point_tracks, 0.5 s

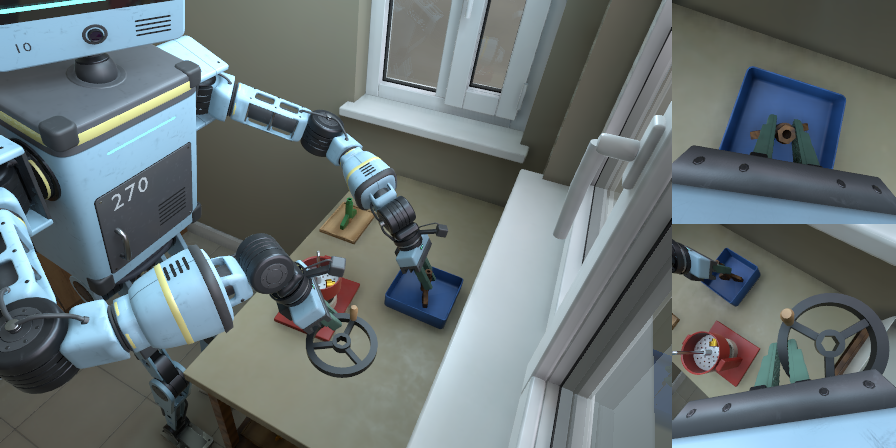R -7 173 790, 48 55 68, 32 62 -72, 13. L 237 145 1108, 45 80 39, -42 57 -70, 21. Base. Camera 877, 2 -77 -64
0: (295.5, 288.4, 0.708)
1: (328.4, 311.0, 0.802)
2: (334.0, 324.9, 0.778)
10: (409.7, 243.0, 1.062)
11: (425.6, 285.4, 1.093)
12: (430.0, 274.6, 1.122)
base: (0.000, 0.000, 0.000)

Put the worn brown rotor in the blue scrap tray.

0: (295.4, 288.4, 0.708)
1: (329.4, 313.5, 0.797)
2: (332.9, 322.2, 0.783)
10: (409.6, 243.6, 1.063)
11: (424.9, 287.4, 1.091)
12: (430.4, 273.7, 1.128)
